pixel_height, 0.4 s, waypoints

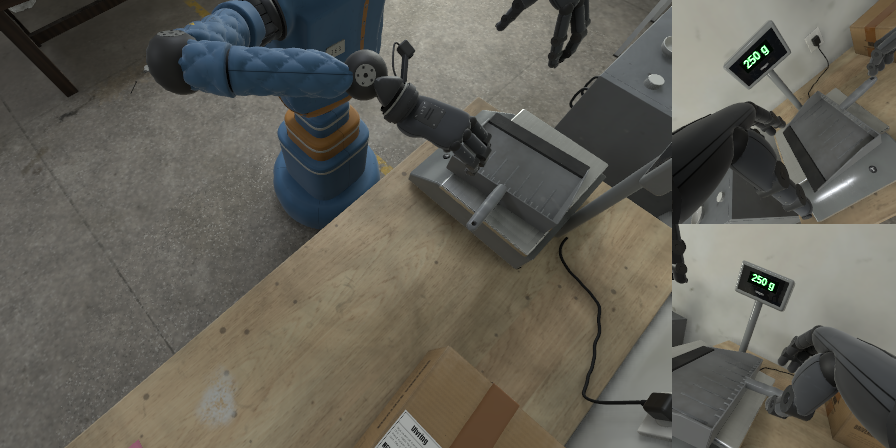R 216 499 360, 52 85 -4, 66 -44 -61, 46, tips 17 15 124, 26 78 124, 6 79 125, -15 78 121. L 341 425 543, 0 100 0, -68 0 73, 96, tips 17 13 122, 29 -106 123, 6 -107 125, -18 -107 121. Camera 759, -2 92 40, 100 2 0

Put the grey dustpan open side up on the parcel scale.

R460148263500500500501t500500500i500501501m500500500r500500500 L529039334500500500500
